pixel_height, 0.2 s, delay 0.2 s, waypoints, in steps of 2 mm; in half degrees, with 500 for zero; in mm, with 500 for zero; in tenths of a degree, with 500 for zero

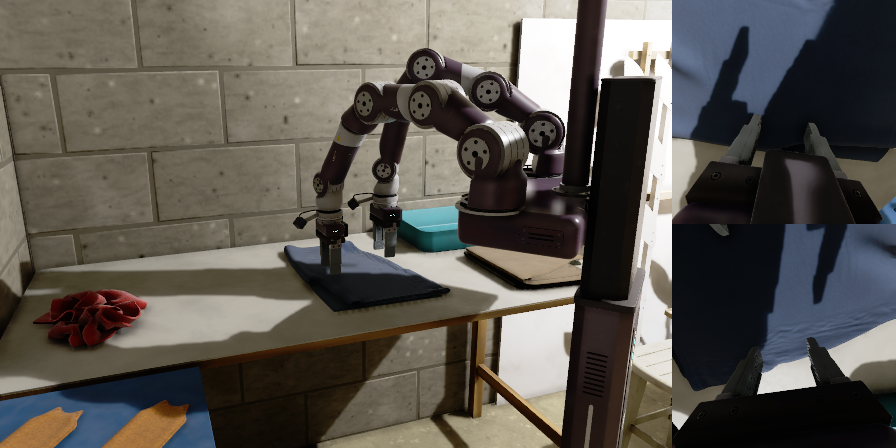R 124 476 1462, -1 100 1, -35 -1 94, 62. L -22 502 1405, 1 100 -1, 34 -1 -94, 62. Base. Camera 1342, 0 27 96, 100 2 0

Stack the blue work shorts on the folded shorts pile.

R383248434500500502500 L333272409500501500500 B500500500
